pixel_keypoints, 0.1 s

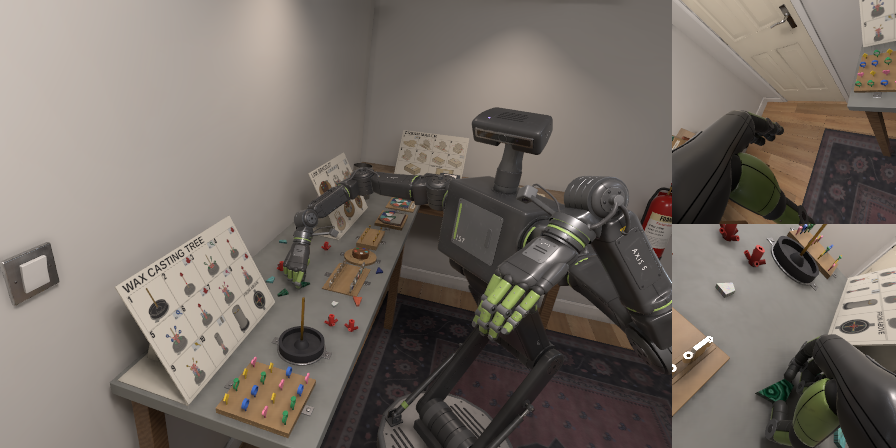R -119 205 1350, -8 92 39, -16 38 -91, 15, tips 17 26 107, 17 66 108, 6 44 69, -10 40 61, -21 39 56. L 276 146 653, -8 92 39, 89 -12 44, 96, tips 15 12 123, 21 -106 124, 4 -106 125, -13 -107 122, -28 -104 102. Base. Camera 736, 7 -91 -40

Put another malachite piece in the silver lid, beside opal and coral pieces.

R465542500464588495462592505t500503498i501495498m500500497r500500497l500500499 L688534500 B500500500
